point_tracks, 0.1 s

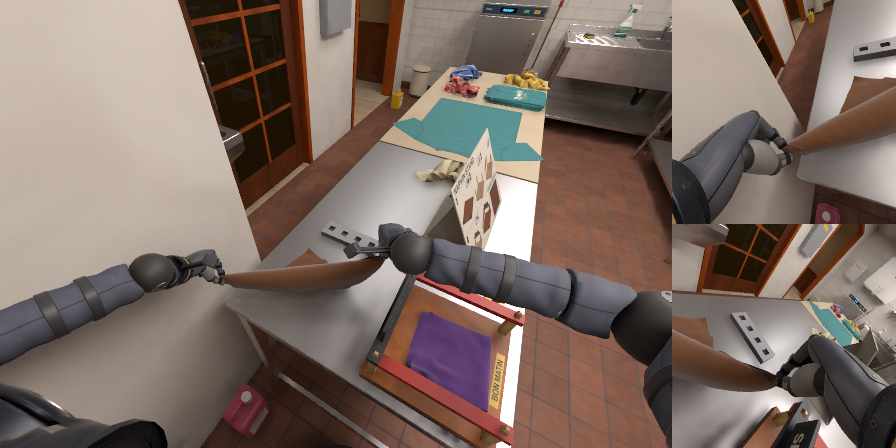R 118 76 685, 1 57 82, 2 -82 57, 0, tips 14 41 125, 17 51 126, 6 45 62, -10 43 56, -22 42 51. L -305 146 724, 21 67 71, 12 70 -70, 0, tips 15 -41 125, 16 -54 126, 6 -45 63, -10 -43 56, -22 -42 51. Base. Head 14 45. Camera 696, 0 -71 -71
0: (389.6, 226.5, 0.587)
1: (382.3, 256.9, 0.679)
2: (381.7, 249.9, 0.691)
3: (0.014, 0.041, 0.125)
4: (0.017, 0.051, 0.126)
5: (0.006, 0.045, 0.062)
6: (-0.010, 0.043, 0.056)
7: (-0.022, 0.042, 0.051)
10: (194.2, 250.9, 0.639)
11: (219.4, 281.2, 0.717)
12: (220.8, 274.9, 0.731)
13: (0.015, -0.041, 0.125)
14: (0.016, -0.054, 0.126)
15: (0.006, -0.045, 0.063)
16: (-0.010, -0.043, 0.056)
17: (-0.022, -0.042, 0.051)
base: (0.000, 0.000, 0.000)
head: (0.244, 0.784)

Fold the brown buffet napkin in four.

0: (385.2, 235.2, 0.582)
1: (378.6, 264.8, 0.674)
2: (378.1, 257.7, 0.685)
3: (0.016, 0.055, 0.120)
4: (0.019, 0.038, 0.121)
5: (0.006, 0.045, 0.063)
6: (-0.011, 0.044, 0.055)
7: (-0.021, 0.041, 0.051)
10: (192.4, 261.8, 0.644)
11: (218.2, 290.8, 0.722)
12: (219.5, 284.3, 0.736)
13: (0.016, -0.053, 0.120)
14: (0.018, -0.043, 0.121)
17: (-0.021, -0.041, 0.052)
